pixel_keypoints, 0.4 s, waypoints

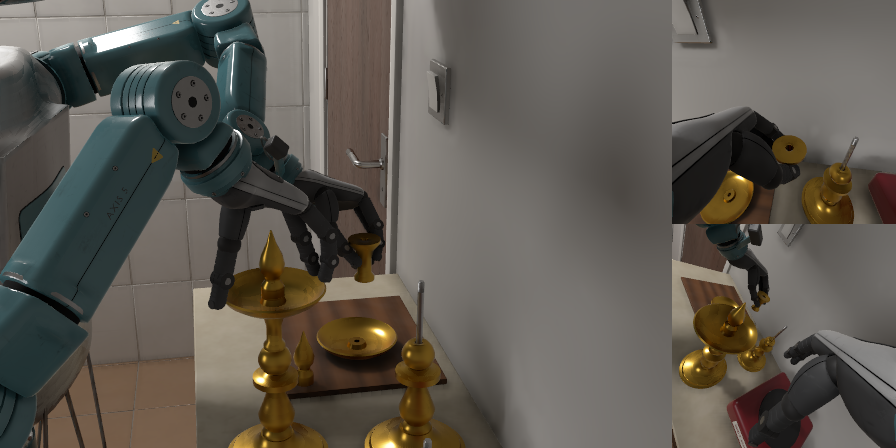R -65 57 797, 0 94 35, 79 -22 57, 96, tips 15 -12 123, 21 106 124, 4 106 125. L 36 41 1060, 39 89 -22, -80 21 -56, 13, tips 15 -32 124, 22 -61 125, 4 -60 125. Base. Camera 648, 0 -94 -35

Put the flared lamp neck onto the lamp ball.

R430410500t500500500 L543378443555510436570507423t502482495i499512496m500506498
